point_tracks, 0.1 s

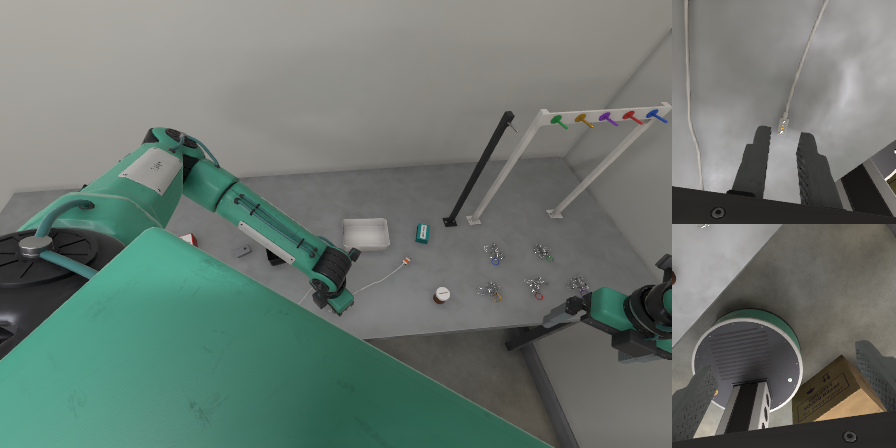R 434 197 509, 0 56 83, 87 40 -27, 110. L -11 212 776, 1 58 82, 67 61 -43, 22. Head 29 55. Camera 800, 0 -57 -82
0: (646.8, 315.7, 0.410)
1: (545.8, 318.3, 0.527)
2: (629.1, 356.7, 0.492)
10: (329.9, 285.1, 0.678)
11: (336.1, 309.3, 0.767)
12: (325.6, 297.7, 0.785)
head: (0.504, 0.961)

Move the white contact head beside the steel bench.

0: (646.6, 315.7, 0.410)
1: (545.6, 318.3, 0.527)
2: (629.0, 356.7, 0.491)
10: (329.9, 286.8, 0.688)
11: (335.9, 310.5, 0.777)
12: (325.6, 299.1, 0.795)
